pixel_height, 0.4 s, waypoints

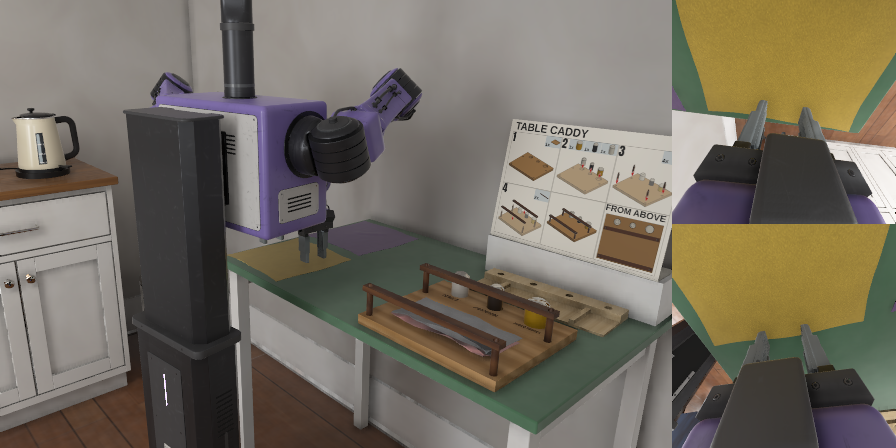R -55 528 1436, 0 100 0, 77 0 64, 47. L -182 530 1589, 0 100 0, -77 0 -64, 47. Base. Camera 567, 0 29 96, 100 -1 0

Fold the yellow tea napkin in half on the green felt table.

R310262015500500500500 L269243015500500500500 B500500500
